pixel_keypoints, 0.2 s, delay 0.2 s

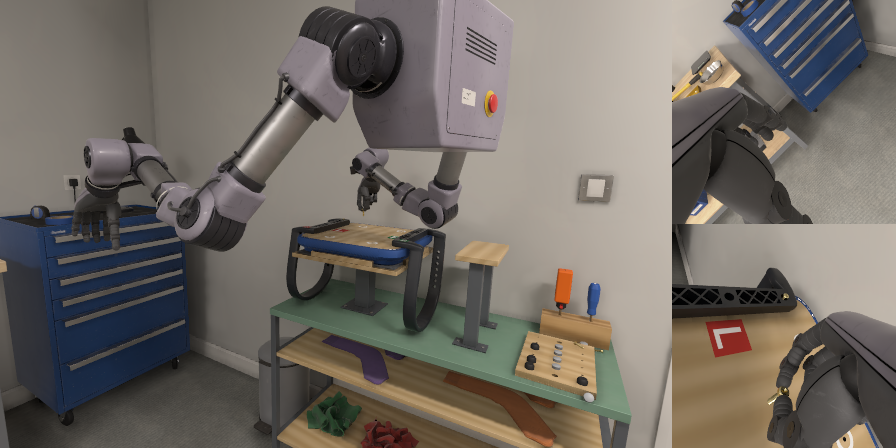R 107 -46 1386, 0 100 5, -16 -5 99, 0, tips 16 34 108, 22 55 110, 5 44 68, -11 41 61, -27 39 55. L -538 40 866, -2 99 17, 71 13 -69, 96, tips 15 12 123, 26 -105 124, 5 -106 125, -16 -106 122, -40 -102 103. Base. Camera 1263, 2 -99 -17

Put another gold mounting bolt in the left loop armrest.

R520433501522481498519481506t501503499i500497499m500500500r500500500l500500500 L269448500 B500500500
